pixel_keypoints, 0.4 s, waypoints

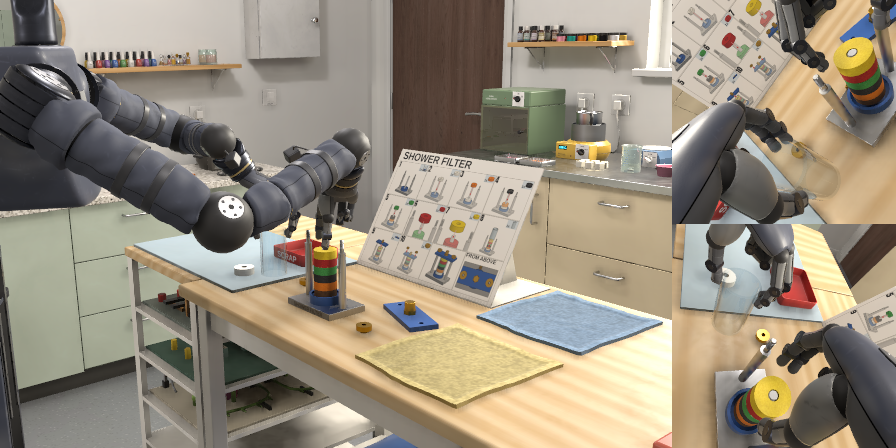R -23 28 1521, -13 97 22, -8 -23 97, 57, tips 15 11 124, 23 83 125, 6 83 125, -10 40 66, -22 39 60. L -134 17 1625, 1 97 23, -97 6 -22, 49, tips 15 -15 124, 24 -79 125, 6 -79 125, -10 -42 56, -22 -42 51. Base. Camera 1370, -2 -97 -23

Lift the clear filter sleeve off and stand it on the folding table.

R495431500489527498486511502t500500500i500499500m500500500r500500500l500500500 L434456506424539507449537505t501485497i499509499m500508499r500500500l500500500 B500500500
